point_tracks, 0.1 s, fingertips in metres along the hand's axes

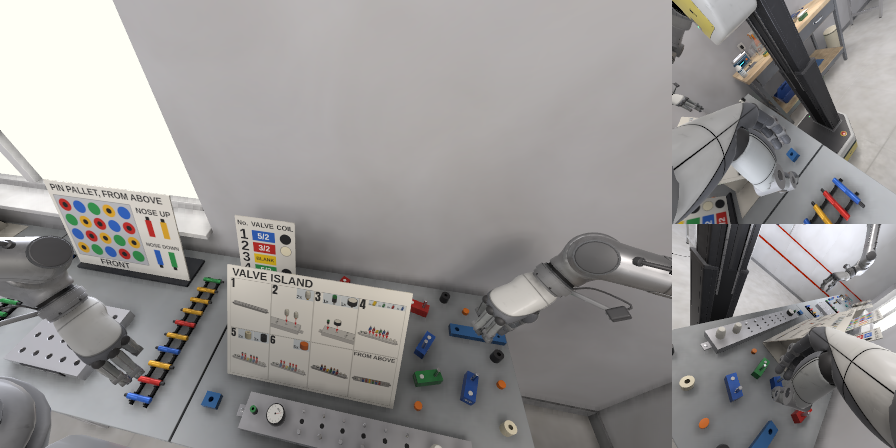R 334 228 580, 1 73 69, -98 14 -14, 19, tips 16 33 134, 26 68 136, 7 67 135, -11 43 71. L -417 274 534, 0 73 68, -85 -36 38, 45, tips 14 -20 134, 26 -81 136, 6 -81 135, -11 -44 71. Base. Head 11 43. Camera 768, 0 -73 -69
0: (519.2, 300.6, 0.498)
1: (501.7, 329.2, 0.583)
2: (485.1, 332.7, 0.577)
3 thumb: (0.016, 0.033, 0.134)
4 index: (0.026, 0.068, 0.136)
5 middle: (0.007, 0.067, 0.135)
6 ring: (-0.011, 0.043, 0.071)
10: (81.4, 336.6, 0.452)
11: (111.5, 355.0, 0.547)
12: (129.8, 373.6, 0.522)
13 thumb: (0.014, -0.020, 0.134)
14 index: (0.026, -0.081, 0.136)
15 middle: (0.006, -0.081, 0.135)
16 ring: (-0.011, -0.044, 0.071)
base: (0.000, 0.000, 0.000)
head: (0.184, 0.752)

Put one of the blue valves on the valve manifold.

0: (519.6, 301.3, 0.496)
1: (502.0, 329.8, 0.581)
2: (485.3, 333.4, 0.576)
3 thumb: (0.015, 0.033, 0.134)
4 index: (0.026, 0.068, 0.135)
5 middle: (0.007, 0.068, 0.135)
10: (80.0, 337.7, 0.450)
11: (110.6, 355.8, 0.545)
12: (128.9, 374.6, 0.520)
13 thumb: (0.013, -0.020, 0.134)
14 index: (0.026, -0.082, 0.136)
15 middle: (0.006, -0.082, 0.135)
